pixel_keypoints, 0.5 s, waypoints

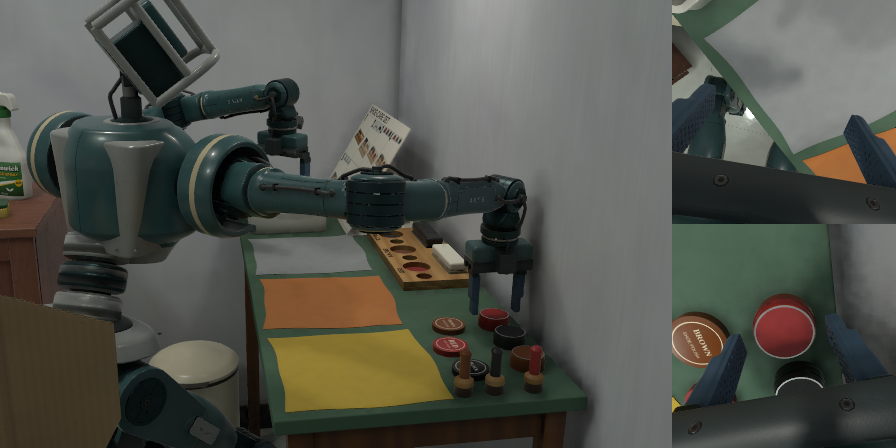R 286 147 1400, -1 96 30, 98 -4 17, 68. L -121 -87 1760, -1 96 29, 82 17 -54, 110. Base. Camera 584, 1 -96 -29

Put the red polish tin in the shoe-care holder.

R661538503633633503678629503 L446363500 B500500500
